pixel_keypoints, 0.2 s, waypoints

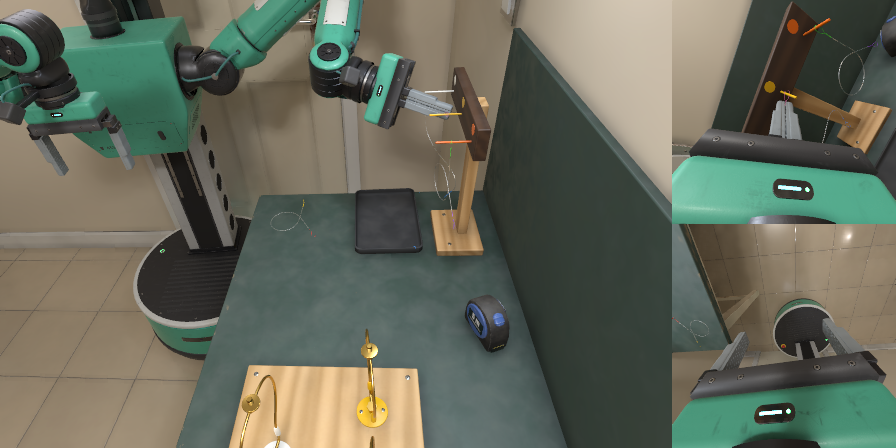R -424 -105 730, 8 75 66, -100 8 2, 110. L 176 -185 678, 90 39 -21, -26 84 47, 0. Camera 575, -8 -75 -66

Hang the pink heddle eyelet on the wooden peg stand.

R225314500296405500223415500 L539300510603342501608324504
